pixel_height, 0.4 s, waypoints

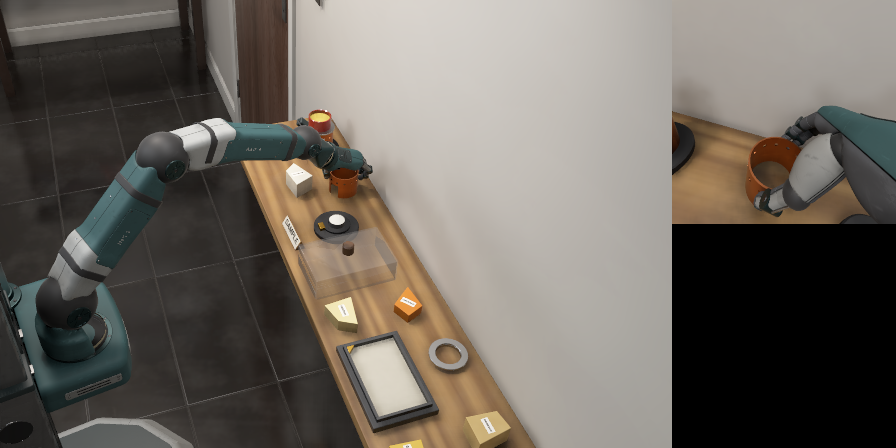R 65 1159 1487, -6 90 44, 99 -1 16, 69, tips 15 6 124, 21 89 125, 4 89 126. Camera 1212, 3 67 75, 100 -4 0

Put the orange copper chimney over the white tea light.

R342173053529521502485t502506500i500496500m500497500
